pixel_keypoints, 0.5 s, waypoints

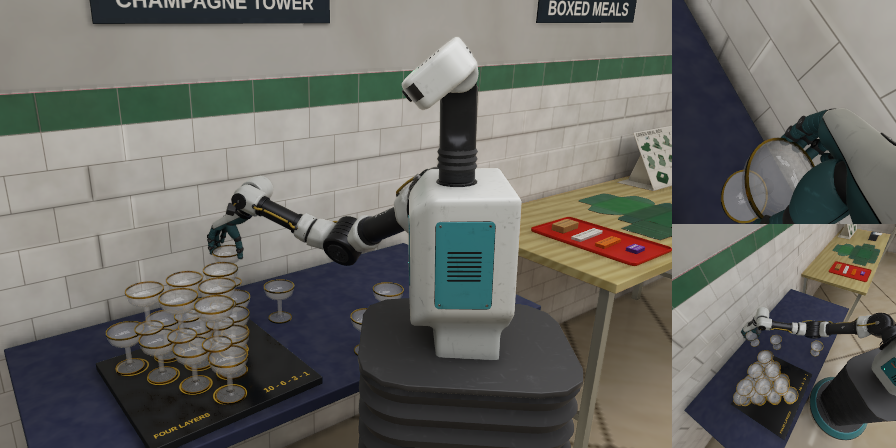R -319 82 1677, -1 94 34, -91 -15 39, 78, tips 15 0 125, 22 93 126, 4 95 125, -12 91 122, -28 91 108. Base. Camera 825, 0 -94 -33

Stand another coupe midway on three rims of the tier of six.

R387458490401520492377514488t499530499i499484501m501490500r500495500l500501500 B500500500
